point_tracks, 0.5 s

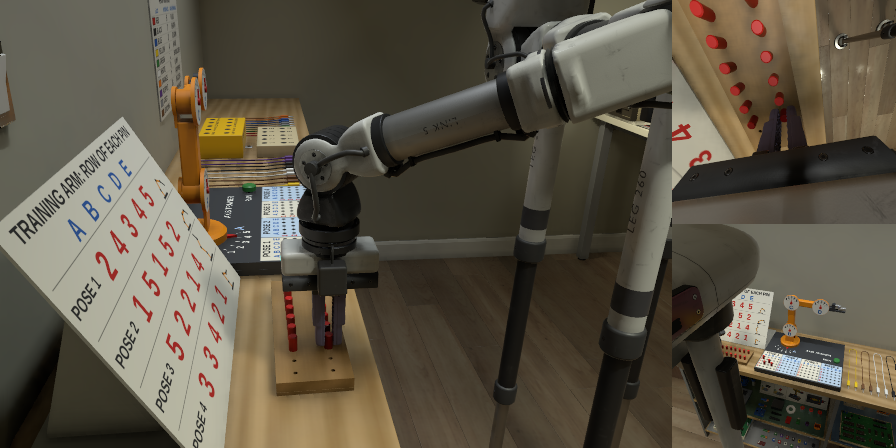R -10 136 713, -1 93 38, 99 -3 11, 10. Camera 430, 1 -93 -37
0: (328.1, 244.1, 0.668)
1: (315.4, 332.8, 0.712)
2: (339.2, 331.6, 0.715)

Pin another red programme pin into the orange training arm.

0: (328.2, 198.4, 0.668)
1: (319.4, 289.8, 0.712)
2: (335.4, 289.1, 0.714)
